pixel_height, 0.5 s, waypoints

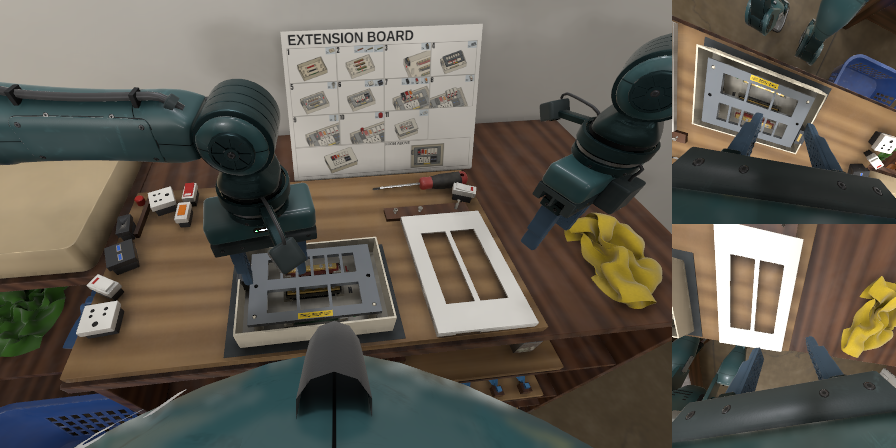R 293 343 291, 1 100 0, 87 -1 49, 60. L -81 360 239, -1 100 0, -97 0 -24, 58. Base. Head 0 49. Camera 505, 0 75 66, 100 0 0

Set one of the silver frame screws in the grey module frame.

R549228161 L273267145500500500500 B500500569 E500500
